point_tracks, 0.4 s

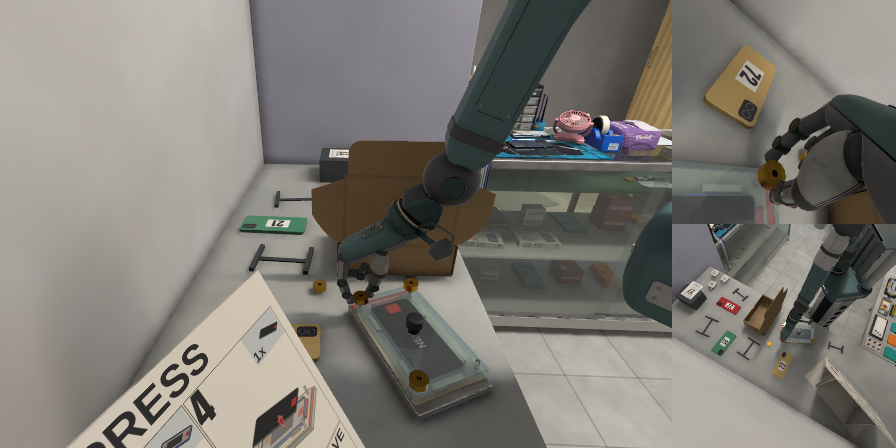R 41 114 614, -1 87 49, -98 -10 17, 4, tips 4 34 124, 26 61 126, 7 45 70. Base. Camera 452, 1 -87 -49
0: (363.2, 229.3, 0.555)
1: (366.9, 293.4, 0.612)
2: (352.7, 291.5, 0.616)
3: (0.004, 0.034, 0.124)
4: (0.026, 0.061, 0.126)
5: (0.007, 0.045, 0.070)
base: (0.000, 0.000, 0.000)

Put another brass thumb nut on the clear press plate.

0: (363.6, 229.4, 0.555)
1: (366.3, 293.4, 0.612)
2: (354.2, 291.7, 0.615)
3: (0.017, 0.042, 0.121)
4: (0.017, 0.052, 0.122)
